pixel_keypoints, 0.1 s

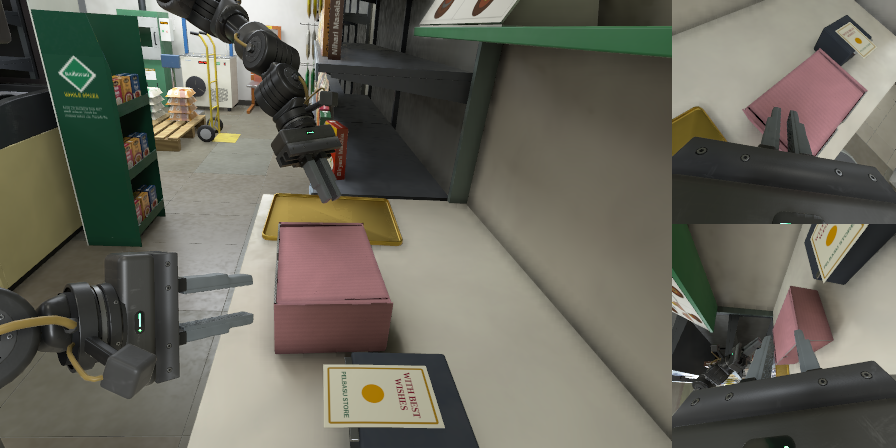R -103 80 417, 71 -1 70, 2 100 0, 30. L -11 -52 676, 42 89 -16, -75 25 -61, 11. Base. Camera 405, 6 -89 -44

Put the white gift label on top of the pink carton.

R266671471402601451400671464 B500500500
